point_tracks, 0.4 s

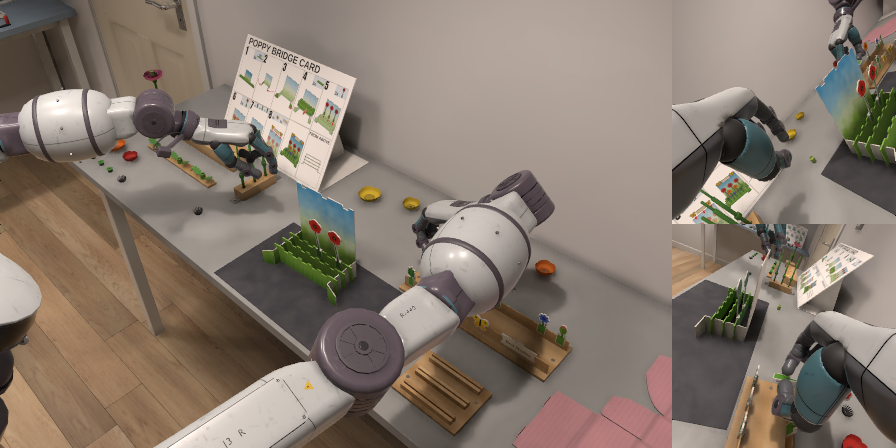R 194 66 1226, -19 76 62, -57 -60 56, 1, tips 25 41 132, 27 71 136, 9 55 82. L -180 -116 1359, 40 66 64, -90 41 13, 0, tips 24 -59 149, 30 -96 155, 8 -54 93. Base. Camera 922, -4 -77 -64
0: (448.8, 209.8, 1.152)
1: (434.3, 259.0, 1.220)
2: (427.3, 252.5, 1.232)
3: (0.025, 0.041, 0.132)
4: (0.027, 0.071, 0.136)
5: (0.009, 0.055, 0.082)
10: (228.0, 130.9, 1.283)
11: (251.3, 173.2, 1.361)
12: (259.1, 169.5, 1.358)
13: (0.024, -0.059, 0.149)
14: (0.030, -0.096, 0.155)
15: (0.008, -0.054, 0.093)
base: (0.000, 0.000, 0.000)

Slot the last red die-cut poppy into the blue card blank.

0: (448.8, 207.9, 1.149)
1: (434.0, 257.3, 1.217)
2: (427.4, 251.0, 1.228)
3: (0.025, 0.042, 0.132)
4: (0.027, 0.068, 0.134)
5: (0.009, 0.055, 0.084)
10: (228.1, 131.0, 1.283)
11: (251.3, 173.3, 1.361)
12: (259.2, 169.6, 1.358)
13: (0.024, -0.060, 0.149)
14: (0.030, -0.095, 0.155)
